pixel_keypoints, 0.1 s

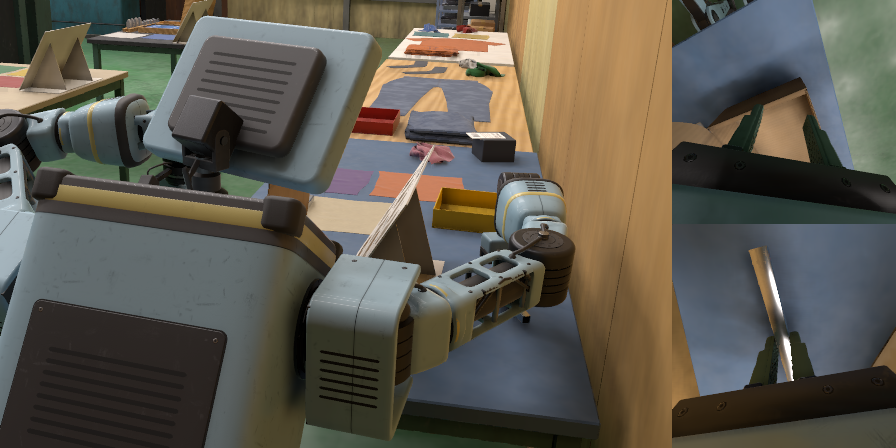R 332 135 1518, -3 94 34, -98 3 -18, 16. L -260 38 1363, -4 94 34, -69 -27 67, 50. Base. Camera 662, 3 -94 -34

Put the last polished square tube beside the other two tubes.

R677503493677589493663591494 L349433500
